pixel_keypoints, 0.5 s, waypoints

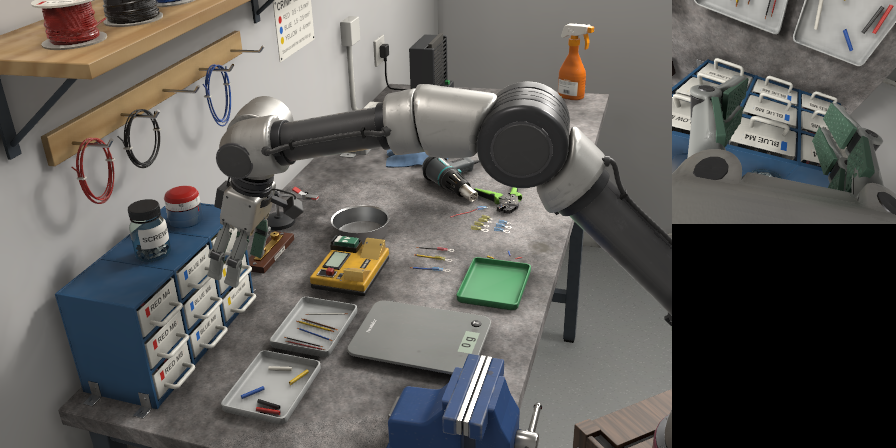R -161 59 1283, -22 80 55, -35 47 -81, 82. Camera 1737, -8 -88 -47

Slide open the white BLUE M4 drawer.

R403468512405533511377579512
